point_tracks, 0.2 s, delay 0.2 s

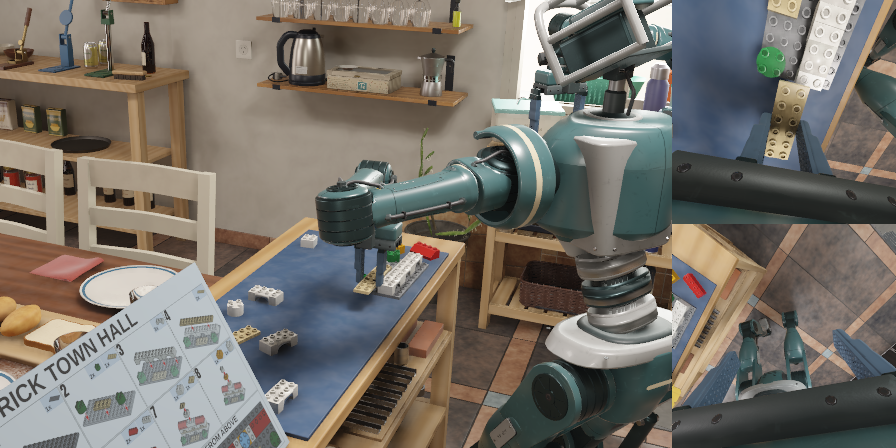R 483 -219 1794, -2 94 35, 89 -14 44, 110. L 67 106 1615, -2 94 34, 92 15 -35, 31. Base. Camera 722, 2 -94 -35
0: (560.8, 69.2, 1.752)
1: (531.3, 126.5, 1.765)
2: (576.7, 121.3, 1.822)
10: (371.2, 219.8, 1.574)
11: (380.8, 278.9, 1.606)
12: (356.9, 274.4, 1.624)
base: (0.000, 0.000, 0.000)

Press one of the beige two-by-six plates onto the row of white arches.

10: (398.0, 201.2, 1.681)
11: (400.2, 255.8, 1.718)
12: (391.1, 254.2, 1.725)
